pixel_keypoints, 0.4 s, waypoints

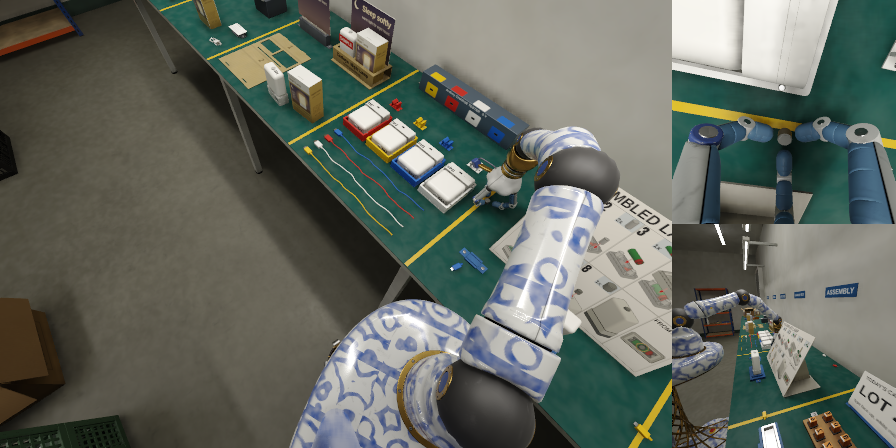R 471 -70 923, 0 48 88, 94 -30 16, 28, tips 0 -22 133, 19 11 133, -19 11 133. Base. Camera 788, 0 -47 -88

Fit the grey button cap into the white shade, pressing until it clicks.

R668430500643467501654463499t500505500i496497500m504497500 B500500500
